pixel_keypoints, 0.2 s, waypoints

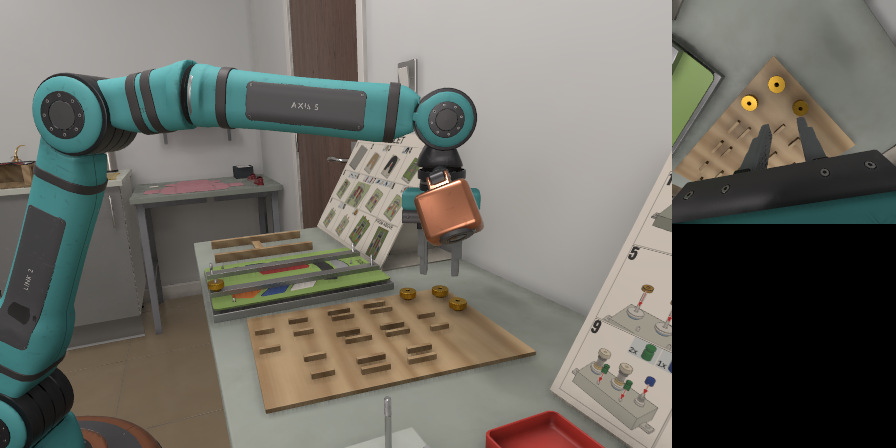R 161 66 683, 3 97 24, 96 3 -27, 36. Camera 310, -4 -97 -24

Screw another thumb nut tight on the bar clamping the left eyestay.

R621469501600581497638582506
